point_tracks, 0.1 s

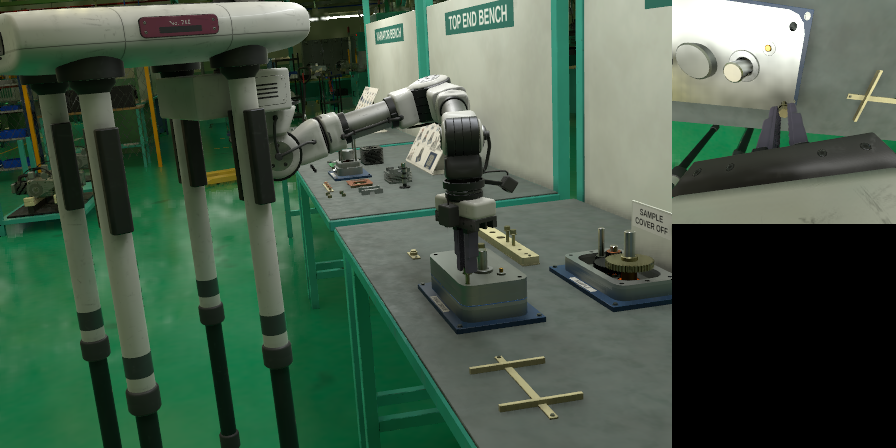R 229 71 1223, 8 97 24, 47 17 -87, 12. Base. Camera 1309, -9 -97 -23
0: (463.2, 196.4, 1.195)
1: (460.4, 261.5, 1.237)
2: (471.9, 265.5, 1.210)
base: (0.000, 0.000, 0.000)

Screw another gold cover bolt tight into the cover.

0: (463.5, 203.2, 1.198)
1: (462.7, 268.7, 1.235)
2: (470.0, 271.4, 1.217)
